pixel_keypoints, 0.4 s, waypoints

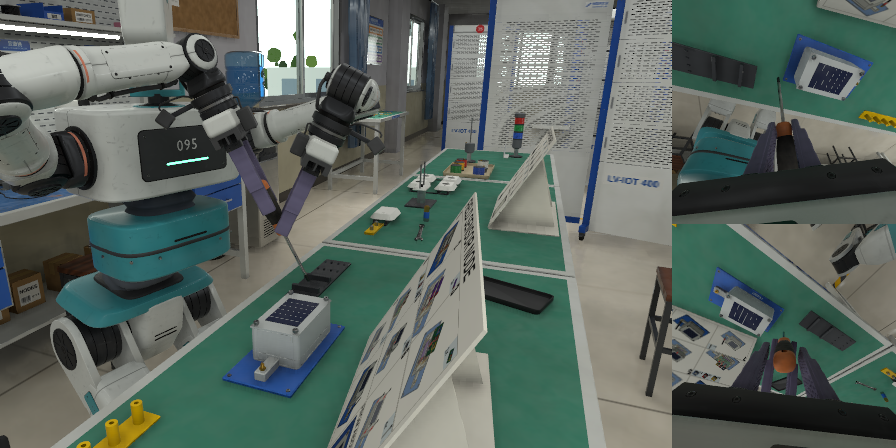R -118 -38 844, 42 86 29, -7 -29 95, 50. L -91 2 858, -44 87 23, 7 29 -96, 26. Base. Camera 427, 1 -96 -29

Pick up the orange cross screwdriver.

R399373500431472524432465479 L476408500447503515448497486
